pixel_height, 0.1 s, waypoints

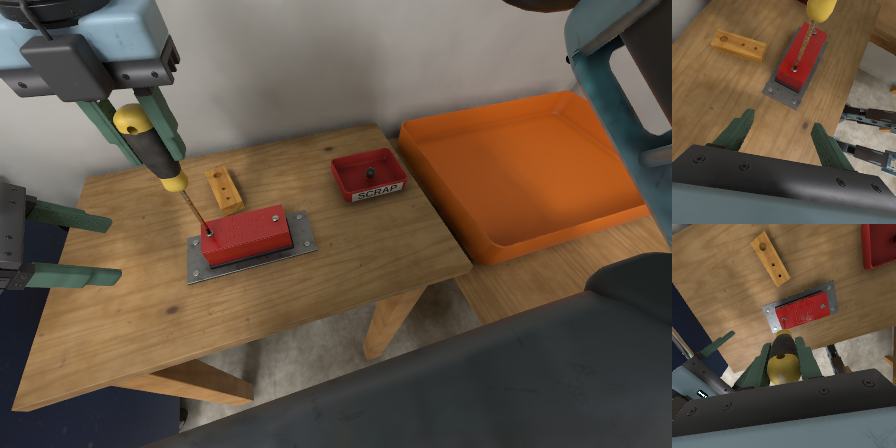R -191 184 232, -1 100 1, 98 1 19, 31. L -291 291 174, 48 82 31, 54 0 -84, 80. Base. Camera 399, 0 81 59, 100 0 0

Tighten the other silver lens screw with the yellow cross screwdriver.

R155149212499575498469 L101248108500501501500 B500500500
